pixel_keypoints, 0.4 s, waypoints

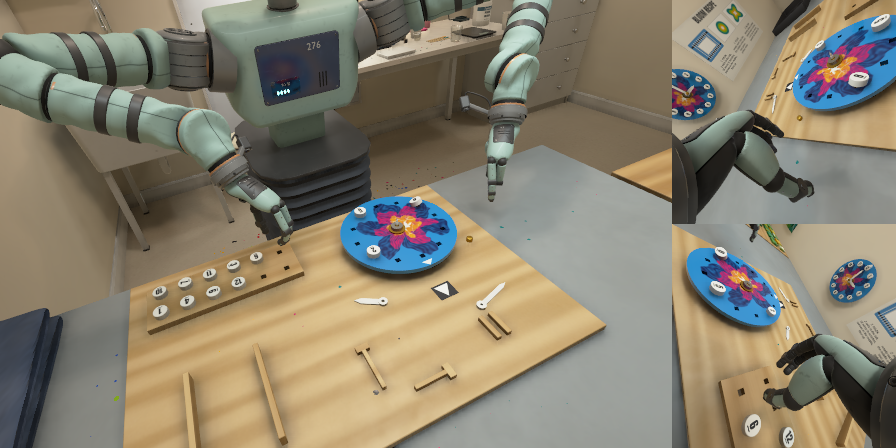R -109 16 628, 10 78 62, 83 28 -49, 32, tips 13 17 104, 18 62 106, 3 62 105. L 302 -77 691, 11 78 62, 28 -62 73, 48, tips 13 2 103, 12 -80 105, 5 -37 62. Base. Camera 480, -10 -78 -62

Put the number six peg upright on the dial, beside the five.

R400456552407533537429538558t500501500i500500500m500500500 L663353500652427497653453503t500500500i500500500m500500500 B500500500
